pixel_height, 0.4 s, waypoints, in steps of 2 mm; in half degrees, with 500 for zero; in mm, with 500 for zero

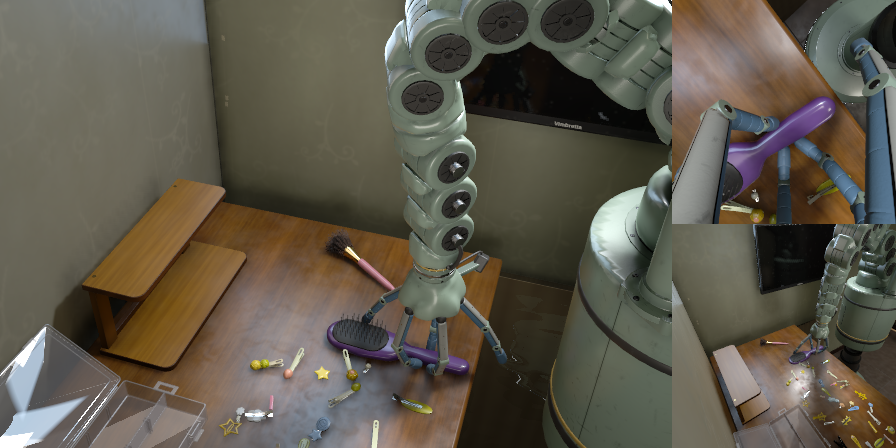R 150 882 836, 4 100 9, -37 10 -92, 23, tips 0 -19 191, 110 -36 186, 10 14 190, -9 13 190, -113 -37 184. Camera 1644, 1 60 80, 100 -1 0

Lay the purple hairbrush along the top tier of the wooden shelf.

R427346393500500500485t500530486i494502503m486481490r513480490l510503504
